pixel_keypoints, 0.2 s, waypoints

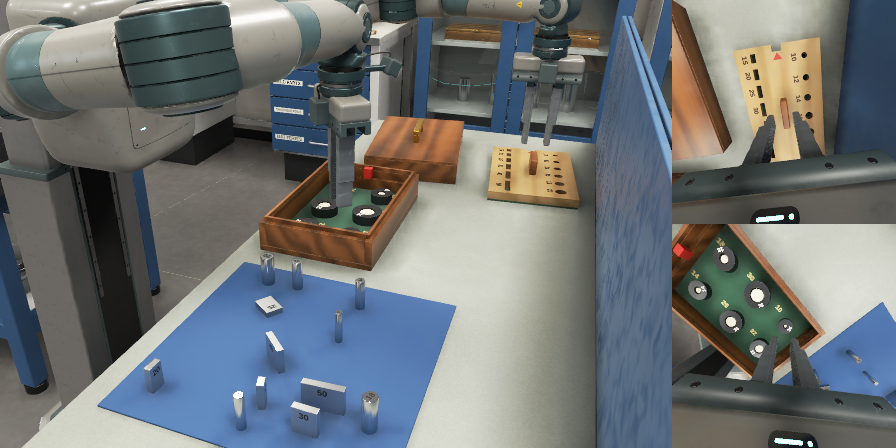R 8 -46 949, 0 89 46, 32 43 -84, 22. L 411 -177 1225, 0 89 46, 97 12 -23, 32. Base. Camera 484, 0 -89 -45

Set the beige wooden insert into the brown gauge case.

R503364432499471437507487434 L706294505710382504684379504 B500500500
